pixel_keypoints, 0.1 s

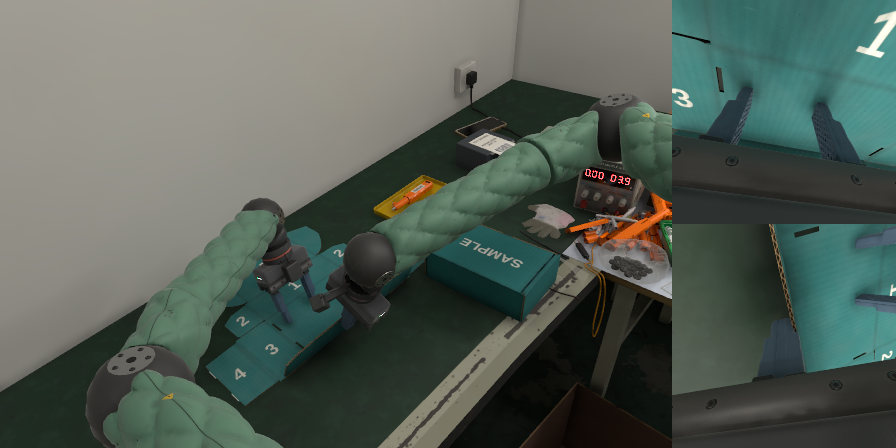R 23 186 1014, -16 62 77, -68 -63 37, 0. L -76 175 1118, 33 88 34, 71 -47 52, 61. Base. Camera 1557, -10 -80 -59

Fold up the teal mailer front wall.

R517592514506642516499631515 L443555503479610504449645501 B500500500
